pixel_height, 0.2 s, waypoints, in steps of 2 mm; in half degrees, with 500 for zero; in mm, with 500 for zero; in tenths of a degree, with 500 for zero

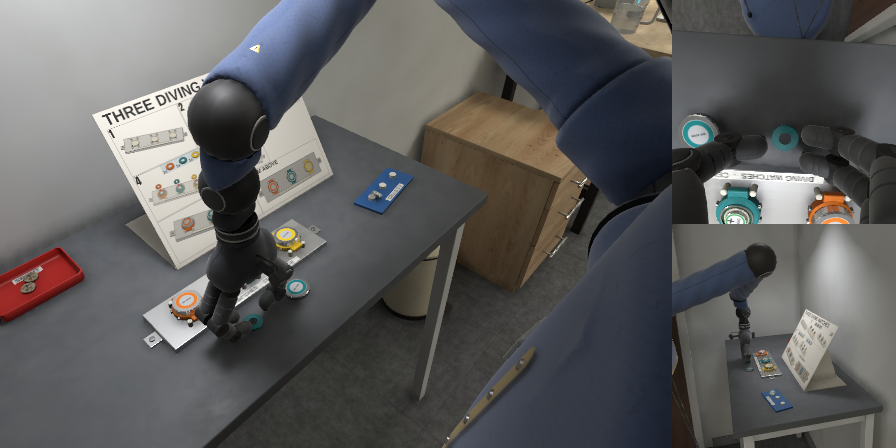R -135 611 485, 0 100 0, -68 0 -73, 32, tips 0 -28 158, 15 26 160, -15 27 160. Base. Camera 1511, 0 65 76, 100 0 0

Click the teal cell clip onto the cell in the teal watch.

R252315449500500500501t500499500i500500500m500500500 B500500500
